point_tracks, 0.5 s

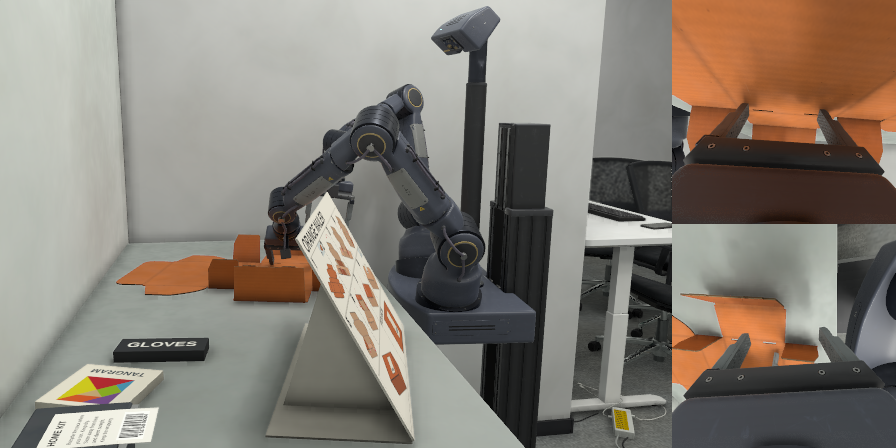R -25 -5 1712, -15 97 18, 99 14 7, 100. L -117 96 1630, 4 63 77, -100 -2 7, 100. Base. Camera 422, 1 -98 -19
0: (332.4, 178.9, 1.690)
1: (305.0, 218.2, 1.707)
2: (347.2, 224.0, 1.716)
10: (286.5, 231.1, 1.537)
11: (269.1, 258.6, 1.634)
12: (313.5, 259.5, 1.626)
base: (0.000, 0.000, 0.000)

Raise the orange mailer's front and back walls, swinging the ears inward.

0: (332.6, 178.9, 1.689)
1: (305.3, 218.2, 1.707)
2: (347.3, 223.9, 1.716)
10: (286.3, 234.6, 1.556)
11: (267.9, 261.7, 1.651)
12: (312.1, 262.4, 1.647)
